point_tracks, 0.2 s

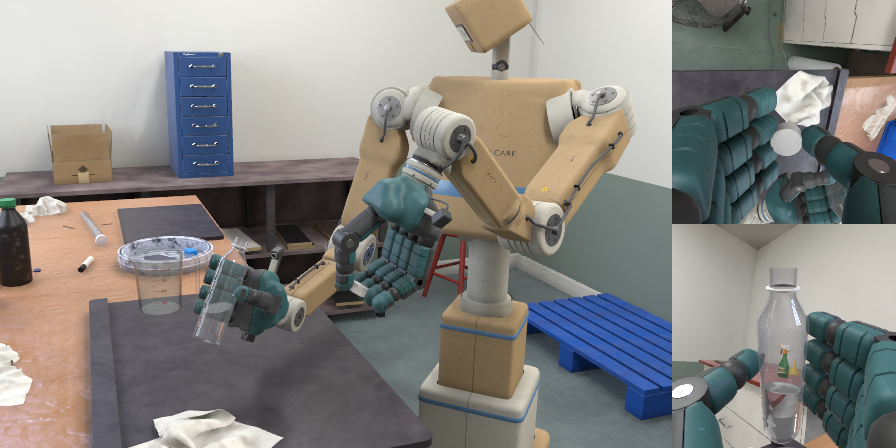R -191 115 1224, -31 -26 -91, -91 -21 37, 43, tips 0 -37 180, 43 31 183, 14 31 183, -14 31 183, -43 31 183. L 42 92 1092, -47 88 5, -78 -40 -48, 22, tips 0 30 180, 43 -17 184, 14 -17 184, -14 -17 184, -43 -17 184. Camera 660, 1 -97 -25
0: (254.6, 299.8, 1.334)
1: (241.4, 293.0, 1.213)
2: (211.2, 284.4, 1.236)
3: (0.000, -0.037, 0.180)
4: (0.043, 0.031, 0.183)
5: (0.014, 0.031, 0.183)
6: (-0.014, 0.031, 0.183)
7: (-0.043, 0.031, 0.183)
10: (398.3, 214.5, 1.087)
11: (351.4, 277.1, 1.082)
12: (371.7, 286.5, 1.102)
13: (0.000, 0.030, 0.180)
14: (0.043, -0.017, 0.184)
15: (0.014, -0.017, 0.184)
16: (-0.014, -0.017, 0.184)
17: (-0.043, -0.017, 0.184)

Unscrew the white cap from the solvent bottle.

0: (242.6, 285.0, 1.368)
1: (219.9, 269.0, 1.255)
2: (198.8, 265.6, 1.277)
3: (0.000, -0.027, 0.178)
4: (0.043, 0.025, 0.182)
5: (0.014, 0.025, 0.182)
6: (-0.014, 0.026, 0.182)
7: (-0.043, 0.026, 0.182)
10: (398.4, 214.4, 1.086)
11: (355.3, 278.9, 1.086)
12: (368.1, 284.8, 1.098)
13: (0.000, 0.018, 0.176)
14: (0.043, -0.011, 0.182)
15: (0.014, -0.011, 0.182)
16: (-0.014, -0.010, 0.181)
17: (-0.043, -0.011, 0.182)
